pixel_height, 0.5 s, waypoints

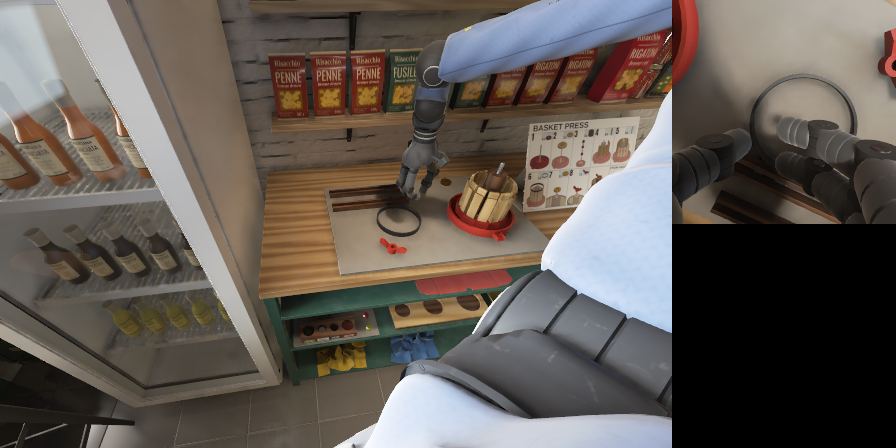R 241 499 677, 5 100 1, -85 5 -52, 20, tips 0 -38 177, 15 3 174, -15 4 174. Base. Camera 639, 0 68 73, 100 0 0

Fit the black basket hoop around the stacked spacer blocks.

R401204085499509505501t500500500i500500500m500500500
